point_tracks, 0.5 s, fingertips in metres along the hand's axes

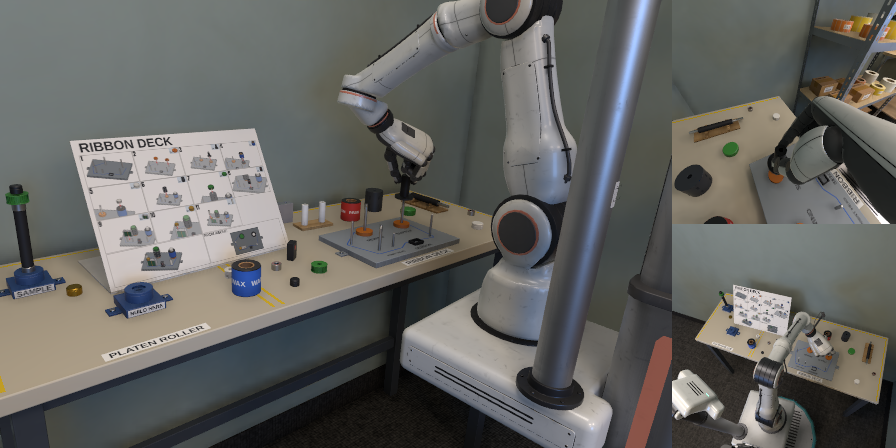R 186 -121 1329, -1 68 73, 99 8 -7, 8, tips 21 46 176, 22 85 178, 10 64 89, -15 61 79, -31 60 72. Base. Camera 450, 5 -95 -32
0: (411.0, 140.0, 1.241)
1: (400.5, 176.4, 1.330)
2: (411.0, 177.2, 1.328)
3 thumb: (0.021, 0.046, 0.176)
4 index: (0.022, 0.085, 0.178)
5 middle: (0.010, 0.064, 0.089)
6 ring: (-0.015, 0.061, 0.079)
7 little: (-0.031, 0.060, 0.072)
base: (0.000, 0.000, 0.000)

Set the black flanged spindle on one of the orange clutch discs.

0: (410.7, 143.1, 1.244)
1: (401.7, 179.3, 1.332)
2: (409.3, 179.9, 1.331)
3 thumb: (0.023, 0.060, 0.173)
4 index: (0.024, 0.071, 0.174)
5 middle: (0.010, 0.063, 0.089)
7 little: (-0.031, 0.059, 0.072)
